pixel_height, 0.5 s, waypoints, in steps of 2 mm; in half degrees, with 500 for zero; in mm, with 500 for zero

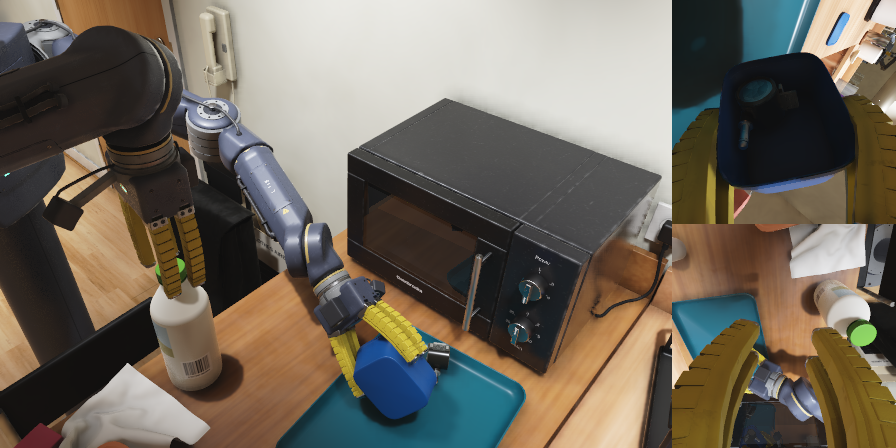R -199 457 501, 0 100 0, -62 0 78, 45. L 80 728 553, 54 48 -69, 65 -76 -1, 90. Camera 1738, -1 62 79, 100 1 0

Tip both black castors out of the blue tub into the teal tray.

R170269640500500500501 L397362510478488514495
